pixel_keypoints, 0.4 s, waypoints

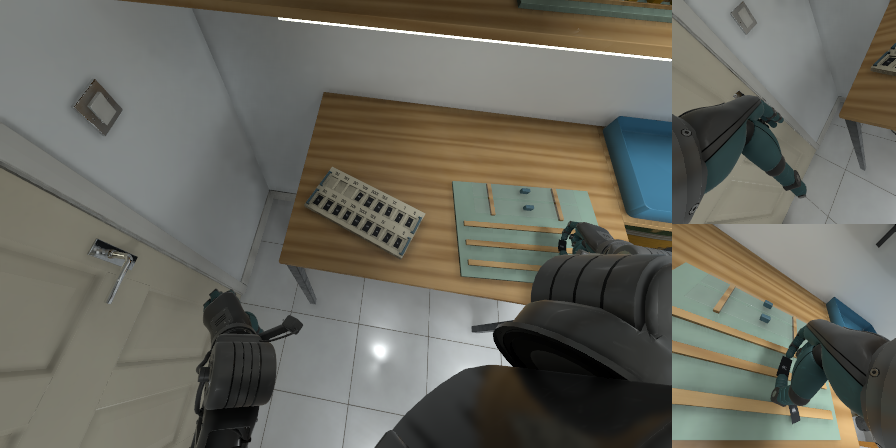R 597 63 726, 0 40 92, 37 -85 37, 18, tips 17 25 106, 17 72 107, 7 45 62, -10 43 56. L -181 185 549, 0 41 91, 71 65 -29, 96, tips 15 12 123, 21 -106 124, 4 -106 125, -13 -107 122. Base. Head -45 66. Camera 756, 0 -41 -91

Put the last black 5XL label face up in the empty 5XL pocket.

R710501505680534508676523501t500504499i500496499m500500500r500499501 L387625500428669500393605500 B500500500 E501500
